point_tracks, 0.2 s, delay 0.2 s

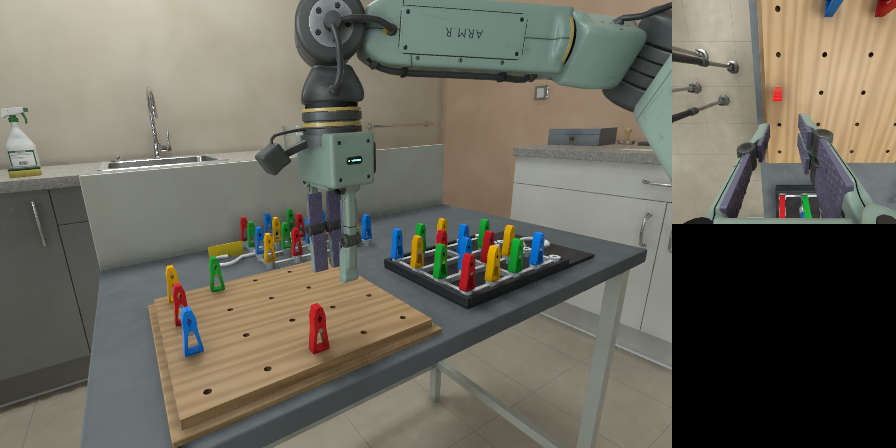R 2 43 430, 4 96 28, -50 -22 84, 34. Camera 281, -4 -96 -27
0: (332.6, 157.0, 0.397)
1: (349.2, 265.9, 0.408)
2: (326.0, 252.1, 0.453)

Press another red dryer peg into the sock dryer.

0: (307.8, 172.5, 0.375)
1: (325.4, 287.5, 0.385)
2: (303.5, 270.8, 0.430)
